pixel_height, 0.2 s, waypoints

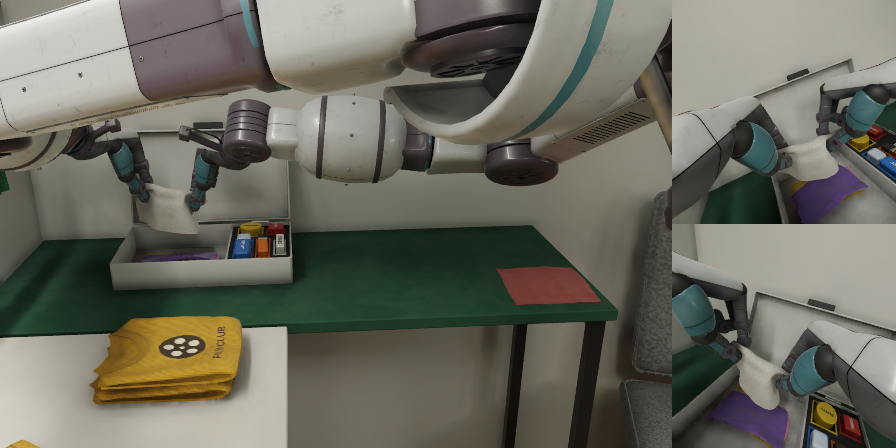R -274 390 1206, -41 90 17, -18 -26 95, 0, tips 22 49 154, 24 68 156, 9 56 79. L -370 367 1196, 30 92 25, -4 28 -96, 0, tips 20 -46 154, 25 -65 155, 9 -56 78. Base. Camera 519, 0 35 94, 100 1 0

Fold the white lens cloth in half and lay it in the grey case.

R198196132502502496501t501512496i502488496m500500500 L145191146500500501500t501489497i502511496m500500501 B500500500
